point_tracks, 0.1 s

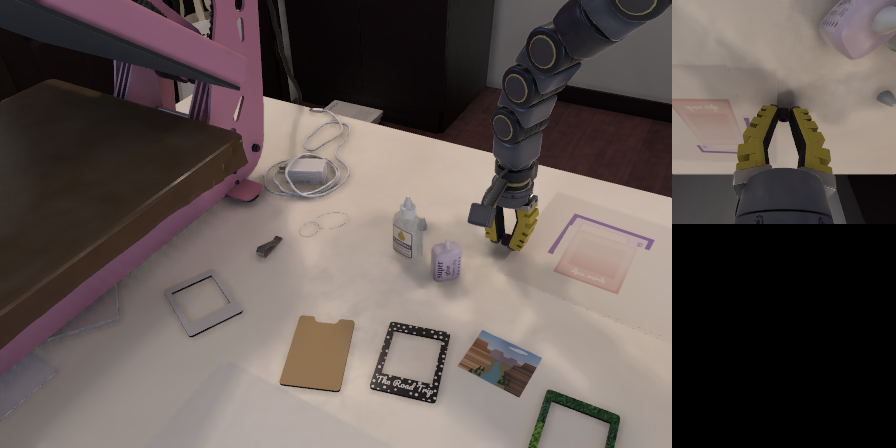R 227 12 765, 11 75 65, -75 -37 55, 10. Camera 536, -7 -77 -63
0: (514.4, 157.6, 0.687)
1: (516.5, 236.5, 0.757)
2: (495.8, 228.1, 0.773)

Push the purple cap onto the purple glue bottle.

0: (524.4, 149.7, 0.700)
1: (518.5, 235.3, 0.758)
2: (498.3, 226.8, 0.775)
